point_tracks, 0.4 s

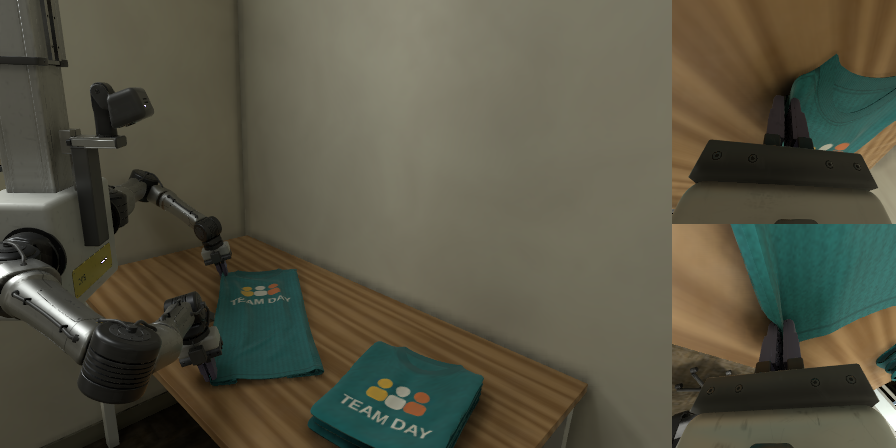R -301 355 1089, 24 91 33, 95 -29 9, 4. L -411 175 1665, 24 91 33, 96 -28 9, 5. Base. Camera 690, 3 -96 -29
0: (192.0, 329.2, 1.050)
1: (204.3, 372.8, 1.088)
2: (214.3, 369.6, 1.090)
10: (211.8, 241.3, 1.625)
11: (225.9, 269.8, 1.666)
12: (219.2, 271.8, 1.663)
base: (0.000, 0.000, 0.000)

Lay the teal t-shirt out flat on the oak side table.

0: (191.9, 329.2, 1.050)
1: (199.3, 374.4, 1.087)
2: (219.1, 368.0, 1.091)
10: (211.7, 241.3, 1.625)
11: (228.9, 268.9, 1.667)
12: (216.1, 272.7, 1.662)
